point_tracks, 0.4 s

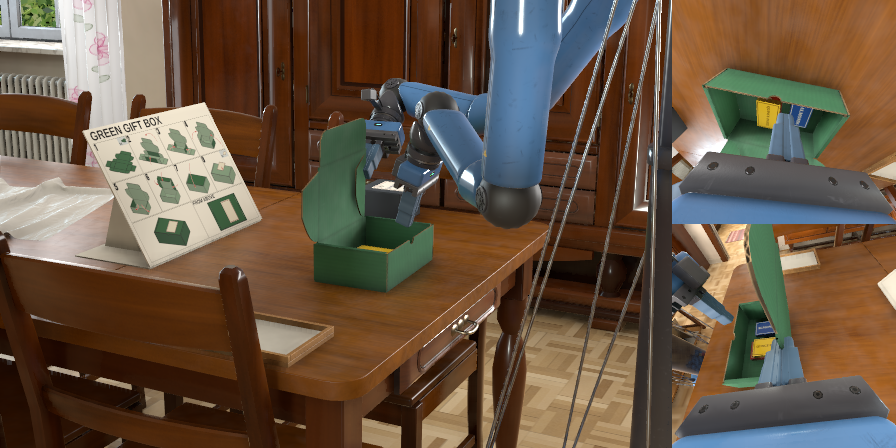R 58 -109 2164, -33 75 -57, -92 -11 38, 4. L 131 -11 2012, -23 85 48, -48 33 -81, 0. Base. Camera 636, 0 -97 -26
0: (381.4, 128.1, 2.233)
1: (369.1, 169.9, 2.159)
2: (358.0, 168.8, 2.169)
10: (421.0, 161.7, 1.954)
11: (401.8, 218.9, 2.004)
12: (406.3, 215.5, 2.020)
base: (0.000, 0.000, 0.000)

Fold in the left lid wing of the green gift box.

0: (381.3, 128.7, 2.233)
1: (368.0, 170.5, 2.160)
2: (358.9, 169.6, 2.168)
10: (385.6, 166.9, 1.864)
11: (374.3, 223.7, 1.929)
12: (379.6, 218.3, 1.944)
